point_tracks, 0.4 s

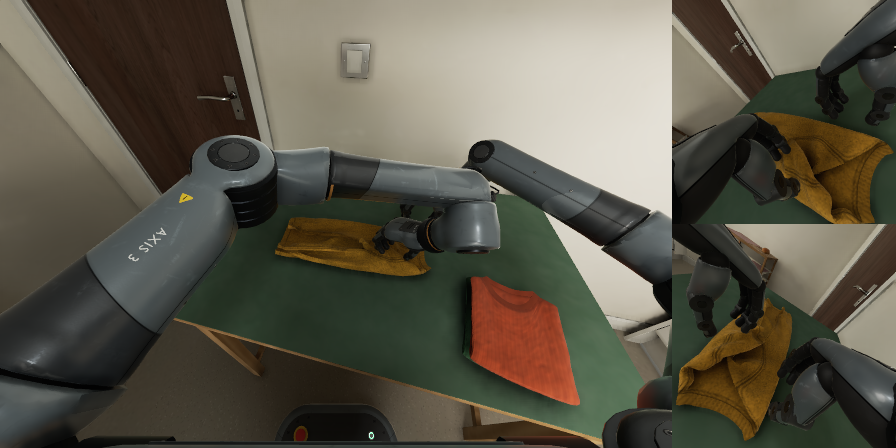R 232 -10 637, -8 75 66, -95 -26 18, 36, tips 17 21 123, 26 73 125, 6 73 125, -15 73 121. L 155 61 557, 4 61 79, 71 54 -45, 36, tips 17 -20 124, 26 -73 125, 6 -73 125, -15 -73 121. Base. Head 0 46. Camera 524, 0 -70 -72
0: (432.0, 182.9, 0.558)
1: (426.6, 222.0, 0.632)
2: (406.7, 217.0, 0.642)
3: (0.017, 0.021, 0.123)
4: (0.026, 0.073, 0.125)
5: (0.006, 0.073, 0.125)
6: (-0.015, 0.073, 0.121)
10: (408.0, 217.2, 0.462)
11: (407.1, 254.5, 0.544)
12: (388.1, 241.2, 0.570)
13: (0.017, -0.020, 0.124)
14: (0.026, -0.073, 0.125)
15: (0.006, -0.073, 0.125)
16: (-0.015, -0.073, 0.121)
base: (0.000, 0.000, 0.000)
head: (0.001, 0.800)

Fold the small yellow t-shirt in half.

0: (431.6, 188.2, 0.568)
1: (427.4, 226.2, 0.641)
2: (407.5, 222.4, 0.648)
3: (0.017, 0.020, 0.124)
4: (0.026, 0.072, 0.125)
10: (419.8, 226.8, 0.469)
11: (418.0, 261.7, 0.551)
12: (397.7, 249.2, 0.575)
head: (-0.001, 0.799)
